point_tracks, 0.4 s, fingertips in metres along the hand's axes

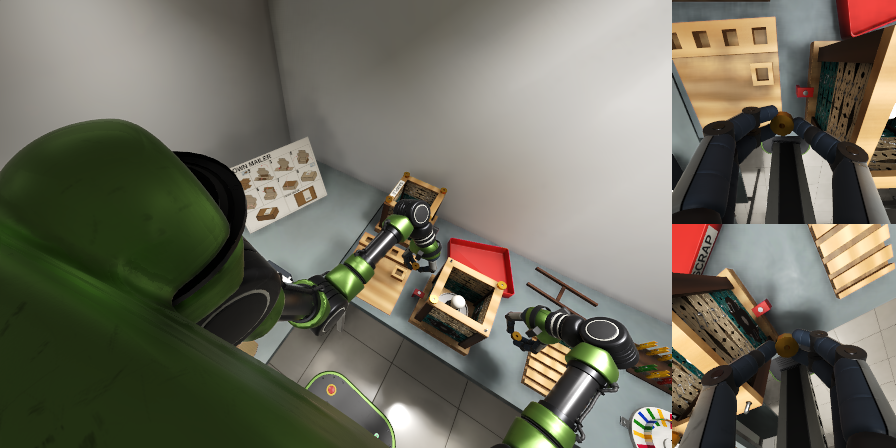R 505 312 764, -2 56 83, 50 72 -48, 15, tips 0 -16 145, 12 17 147, -12 15 146. L 262 137 889, 2 59 81, 77 51 -39, 14, tips 0 16 144, 12 -15 146, -12 -14 146. Base. Camera 993, 0 -58 -82
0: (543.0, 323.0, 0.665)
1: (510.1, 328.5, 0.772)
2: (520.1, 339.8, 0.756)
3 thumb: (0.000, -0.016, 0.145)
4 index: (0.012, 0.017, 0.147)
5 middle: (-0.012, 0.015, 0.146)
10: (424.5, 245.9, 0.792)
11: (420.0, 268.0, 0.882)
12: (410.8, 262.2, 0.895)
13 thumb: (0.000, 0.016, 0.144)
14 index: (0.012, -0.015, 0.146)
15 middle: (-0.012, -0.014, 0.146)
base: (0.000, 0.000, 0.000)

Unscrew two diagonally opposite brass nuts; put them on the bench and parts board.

0: (536.1, 332.7, 0.751)
1: (510.8, 338.7, 0.855)
2: (514.8, 345.6, 0.843)
3 thumb: (0.000, 0.002, 0.137)
4 index: (0.012, -0.002, 0.139)
5 middle: (-0.012, 0.004, 0.142)
10: (394.9, 265.4, 0.859)
11: (391.3, 282.8, 0.953)
12: (386.5, 279.2, 0.961)
13 thumb: (0.000, -0.001, 0.136)
14 index: (0.012, 0.000, 0.140)
15 middle: (-0.012, 0.001, 0.139)
